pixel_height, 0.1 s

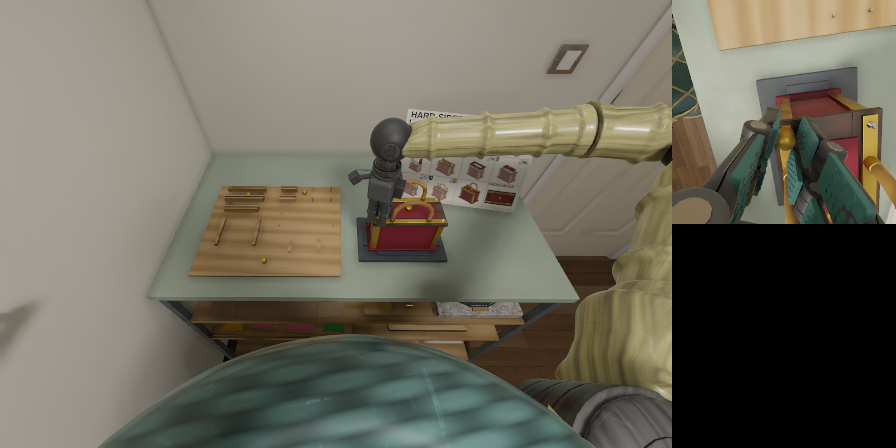R 114 557 482, 0 100 -1, 42 0 91, 18. Base. Head -10 51. Camera 728, 0 78 63, 100 0 0

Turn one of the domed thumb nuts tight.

R378214169500508500482 B500500500
